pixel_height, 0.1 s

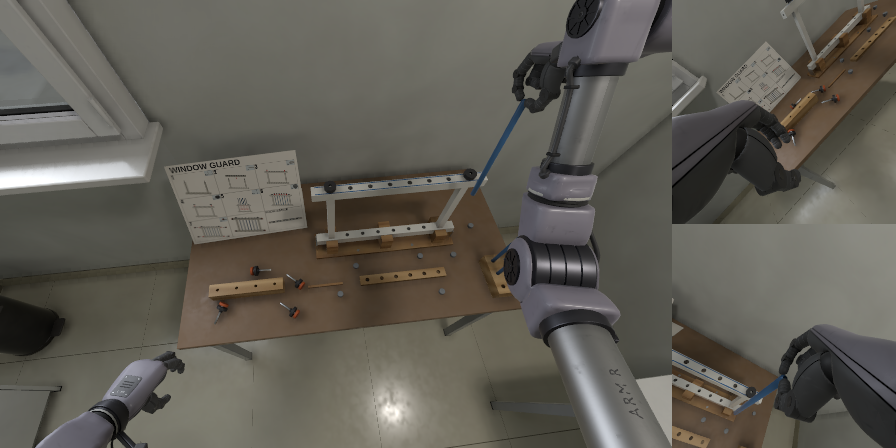R 344 360 466, -1 100 0, -3 0 100, 0, tips 14 35 108, 22 55 110, 5 45 63, -12 43 56, -28 41 51. L -357 728 23, 0 100 0, -15 0 -99, 41, tips 15 -19 124, 23 -74 125, 5 -75 126, -11 -40 66, -27 -38 59. Base. Head -6 60. Camera 990, 0 87 50, 100 0 0

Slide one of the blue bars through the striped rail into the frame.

R510087640501494499500t504516491i499484488m500500501r500500500l500500500 L170382263500500500499t500500500i500500500m500499500r500500499l500500500
